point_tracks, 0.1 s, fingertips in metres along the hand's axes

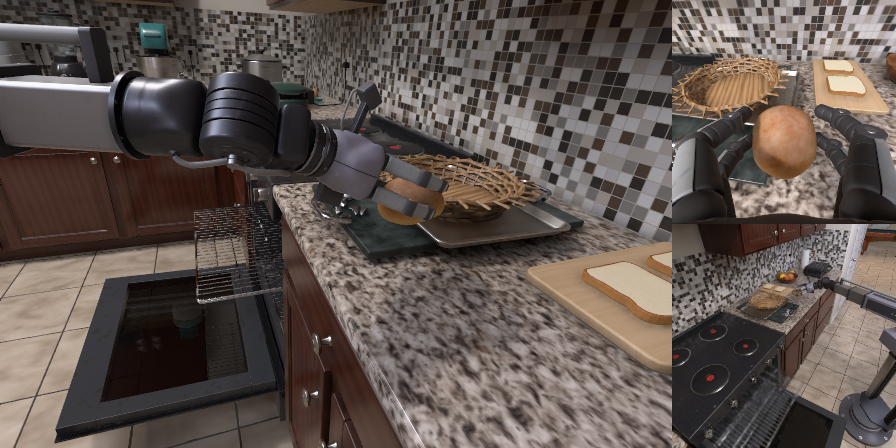R 102 -50 501, 79 20 58, 48 41 -78, 69, tips 18 -43 147, 18 42 147, -18 42 147, -18 -42 146. Camera 658, 5 -90 -44
0: (341.3, 160.0, 0.431)
1: (390.6, 175.9, 0.536)
2: (432.6, 197.7, 0.466)
3 thumb: (0.018, -0.043, 0.147)
4 index: (0.018, 0.042, 0.147)
5 middle: (-0.018, 0.042, 0.147)
6 ring: (-0.018, -0.042, 0.146)

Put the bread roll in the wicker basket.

0: (359.5, 146.8, 0.469)
1: (404.1, 161.6, 0.572)
2: (444.6, 179.7, 0.502)
4 index: (0.018, 0.043, 0.147)
5 middle: (-0.018, 0.040, 0.148)
6 ring: (-0.018, -0.041, 0.146)
